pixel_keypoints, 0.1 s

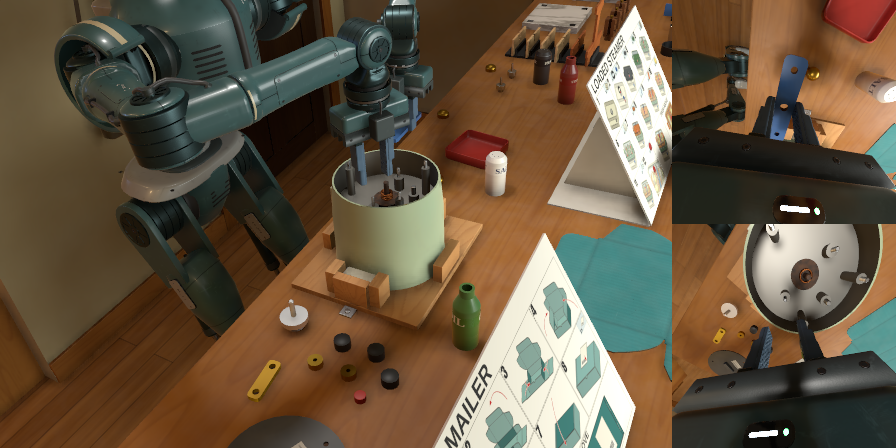R 60 -83 999, 10 80 60, 88 -35 33, 36. L 139 -209 1302, 10 79 60, 86 24 -45, 25. Base. Camera 761, -10 -80 -60

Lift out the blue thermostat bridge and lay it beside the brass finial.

R539298543530408539558390541 L566304544572382546564379537
